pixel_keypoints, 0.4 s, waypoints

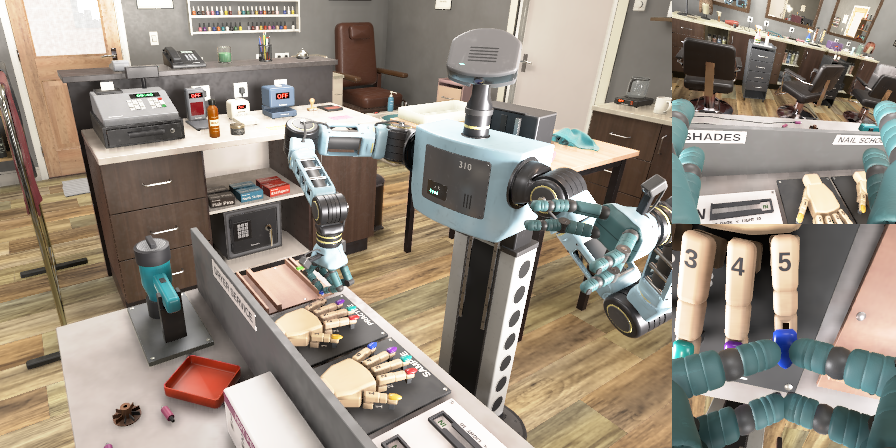R -18 165 1203, -1 91 42, -74 -29 61, 4, tips 19 -9 109, 19 11 110, -19 5 107, -19 -6 107. L 316 27 682, -96 16 -21, -27 -61 74, 112, tips 19 66 131, 19 -66 131, -19 -66 131, -19 66 131. Base. Camera 704, 1 -91 -42

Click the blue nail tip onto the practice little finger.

R492533501494601502489596498t500506496i500488491m500493495r500507495 L796507500698486500756577500 B500501500
